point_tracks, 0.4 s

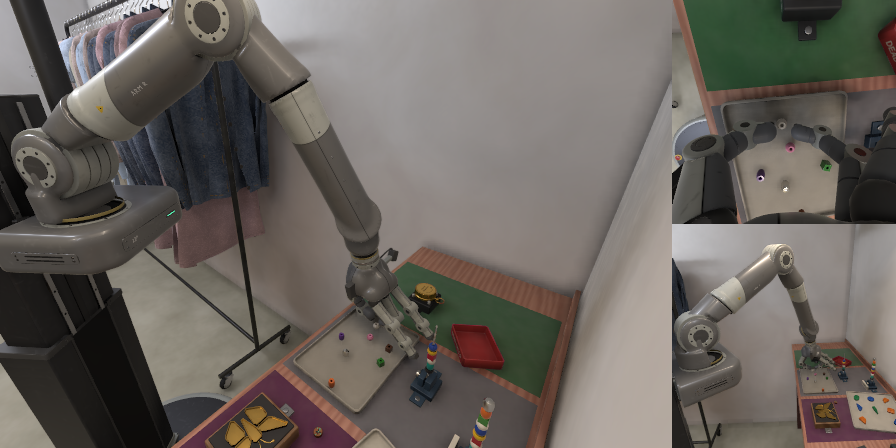R 99 233 739, 20 87 45, 66 23 -72, 17, tips 0 -21 158, 30 124 157, 0 19 160, -30 124 157. Base. Camera 1431, 0 -91 -42
0: (368.8, 280.8, 0.685)
1: (370.4, 316.5, 0.753)
2: (382.1, 323.6, 0.726)
3: (0.000, -0.021, 0.158)
4: (0.030, 0.124, 0.157)
5: (0.000, 0.019, 0.160)
6: (-0.030, 0.124, 0.157)
base: (0.000, 0.000, 0.000)

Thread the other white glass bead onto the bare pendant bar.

0: (368.4, 285.9, 0.690)
1: (370.0, 321.0, 0.758)
2: (381.6, 328.1, 0.732)
5: (0.000, 0.018, 0.160)
